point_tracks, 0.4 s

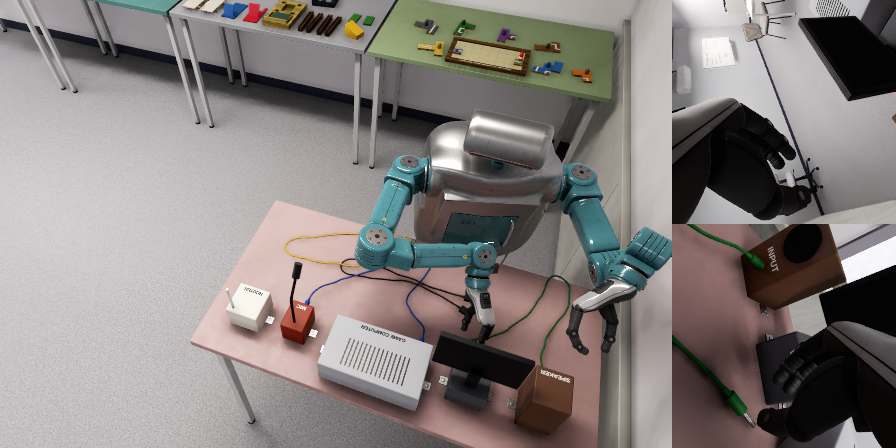R 361 297 1322, -31 75 58, 31 66 -69, 28, tips 15 25 125, 21 68 125, 4 68 125. L 514 244 973, 1 100 2, 100 -1 -1, 30, tips 15 -24 124, 21 -69 126, 4 -69 125. Base. Camera 1286, -1 -63 -77
0: (490.0, 303.5, 1.253)
1: (463.9, 325.5, 1.339)
2: (472.8, 339.9, 1.306)
3: (0.015, 0.025, 0.125)
4: (0.021, 0.068, 0.125)
5: (0.004, 0.068, 0.125)
10: (592.1, 285.2, 0.971)
11: (605.0, 345.0, 0.973)
12: (579.8, 345.3, 0.974)
13: (0.015, -0.024, 0.124)
14: (0.021, -0.069, 0.126)
15: (0.004, -0.069, 0.125)
base: (0.000, 0.000, 0.000)

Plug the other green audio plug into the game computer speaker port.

0: (487.7, 307.0, 1.251)
1: (461.3, 328.1, 1.339)
2: (468.8, 342.8, 1.304)
3: (0.015, 0.026, 0.124)
4: (0.020, 0.068, 0.125)
10: (592.2, 285.4, 0.971)
11: (605.0, 345.2, 0.973)
12: (579.9, 345.5, 0.974)
13: (0.015, -0.024, 0.125)
